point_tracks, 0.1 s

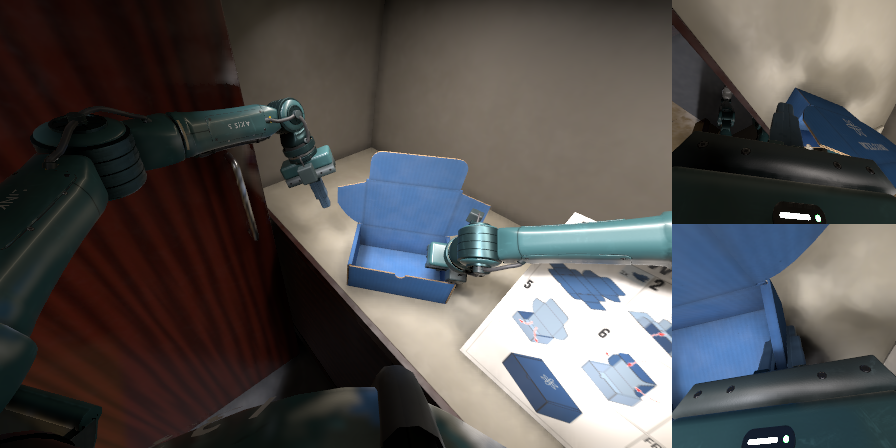R 252 101 615, 12 31 94, 97 15 -17, 9. L -26 -53 628, 35 75 57, 94 -29 -20, 0. Base. Head 12 42. Camera 511, 0 -74 -67
0: (459.6, 256.1, 0.502)
1: (436.2, 264.9, 0.618)
2: (449.2, 267.1, 0.613)
10: (302.9, 156.0, 0.560)
11: (328.0, 199.4, 0.626)
12: (320.2, 202.0, 0.630)
base: (0.000, 0.000, 0.000)
head: (0.201, 0.739)

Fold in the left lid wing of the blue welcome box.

0: (457.8, 260.8, 0.509)
1: (436.2, 268.0, 0.624)
2: (446.9, 269.9, 0.620)
10: (314.4, 149.5, 0.581)
11: (337.4, 192.1, 0.647)
12: (329.7, 194.7, 0.651)
base: (0.000, 0.000, 0.001)
